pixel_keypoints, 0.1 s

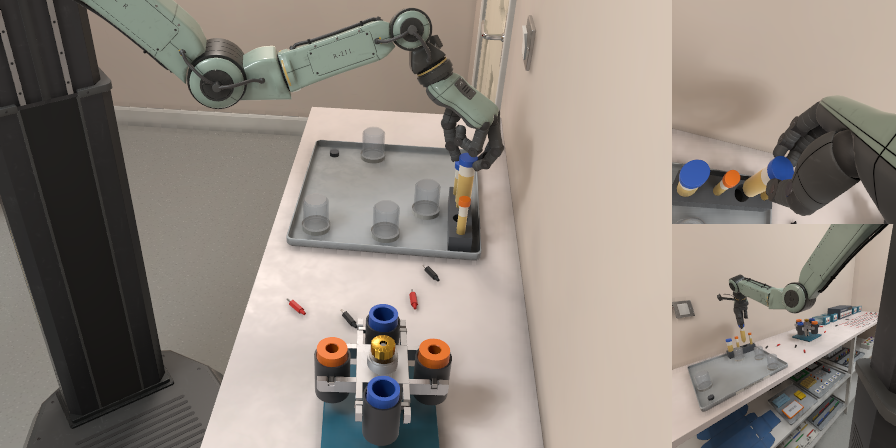R 246 -126 1367, 0 81 59, 88 28 -39, 26, tips 20 34 148, 30 80 149, 8 80 149, -13 49 72. Base. Camera 883, 0 -81 -58

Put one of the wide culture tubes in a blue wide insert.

R639272470623361470640367474t501511497i499494499m500495498r500501498 B500500500
